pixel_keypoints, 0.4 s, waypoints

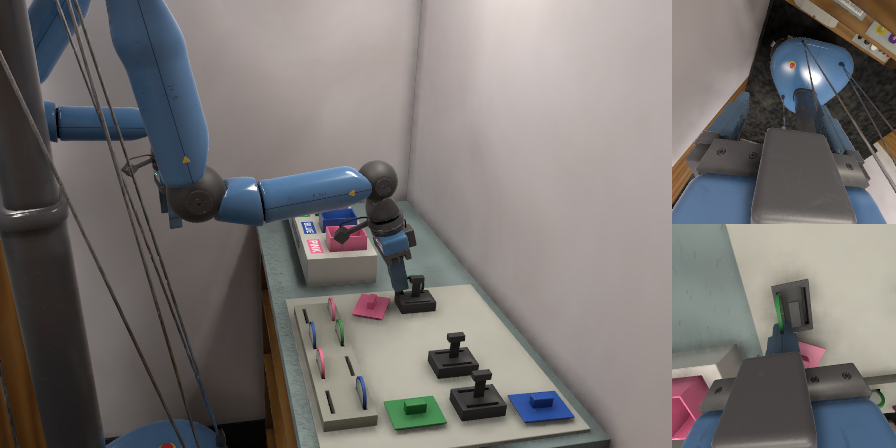R 126 117 1158, 23 87 43, 19 39 -90, 3. L -400 -21 1423, -2 92 40, 44 36 -82, 94. Base. Camera 617, 2 -92 -40

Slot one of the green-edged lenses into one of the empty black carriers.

R552514503562588501565595505
